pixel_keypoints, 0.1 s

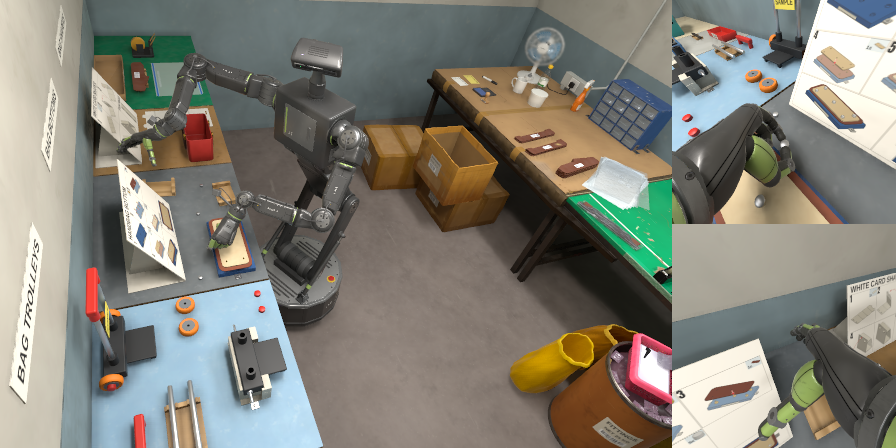R -760 -245 1649, -33 93 17, -91 -36 18, 96, tips 15 -31 112, 21 125 112, 4 125 113, -12 125 109, -29 121 88. L -476 76 1641, -61 52 60, 11 -70 71, 3, tips 18 -33 106, 18 -58 108, 6 -44 63, -10 -42 57, -22 -41 51. Base. Camera 1332, 15 -70 -70

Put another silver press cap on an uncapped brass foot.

R309357500313410500288395500t499499500i500500500m500501499r500500500l500500500 L400510490385535484384539489t501494497i501508495m500500500r500500500l500500500 B500500500
